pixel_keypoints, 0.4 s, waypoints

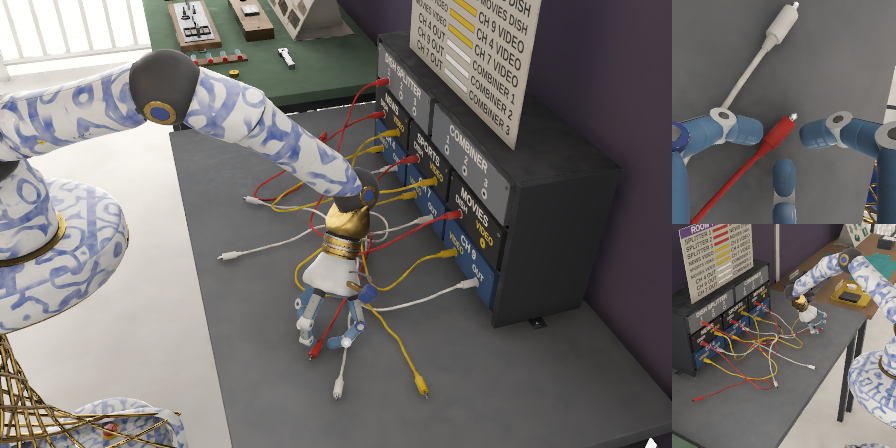R -33 190 1055, -25 96 12, -96 -23 -14, 30, tips 0 -26 134, 18 11 132, -19 11 133. Base. Camera 1628, -1 -80 -60

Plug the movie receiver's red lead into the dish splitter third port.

R504533502499644501472635502t500503499i500500500m500500500 B500500500
